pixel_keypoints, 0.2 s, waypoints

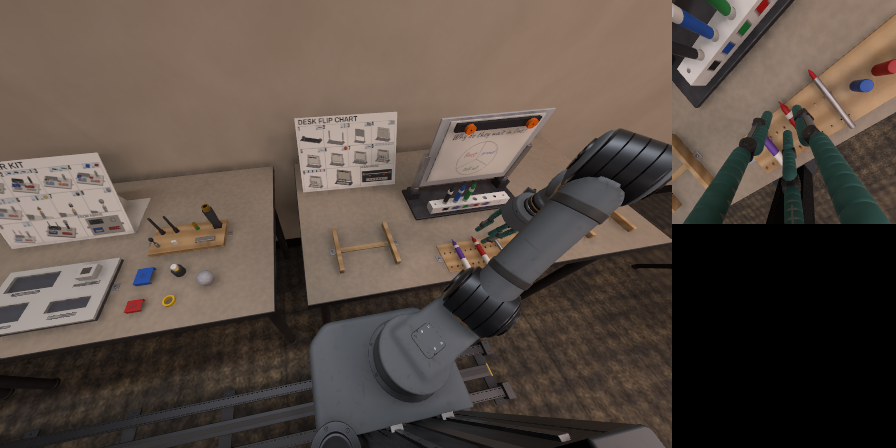R 521 35 802, -9 40 91, 98 -14 15, 37. Base. Camera 734, 0 -61 -79

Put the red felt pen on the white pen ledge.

R671492504640522494655519492
